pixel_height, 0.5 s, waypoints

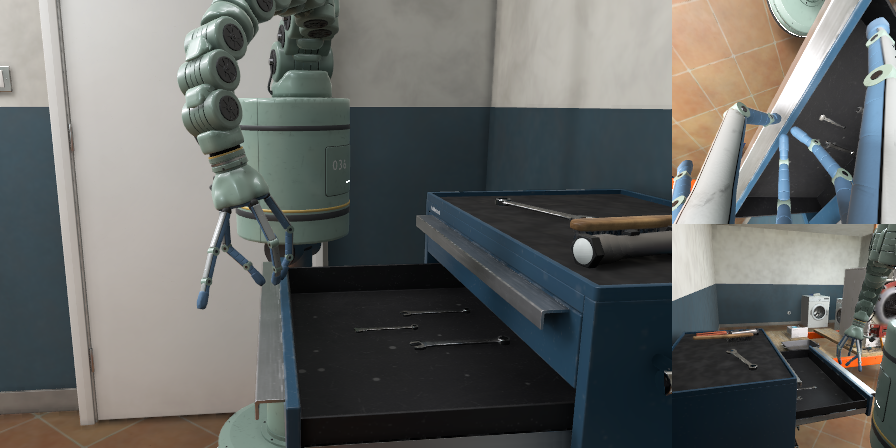R -113 289 943, 30 95 3, 91 -27 -33, 21, tips 0 -17 192, 138 -45 165, 10 14 192, -10 14 192, -138 -45 165. Camera 400, 0 20 98, 100 0 0

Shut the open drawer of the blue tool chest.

R229304066484455481501t500500499i499500500m500500500r500500500l500500501
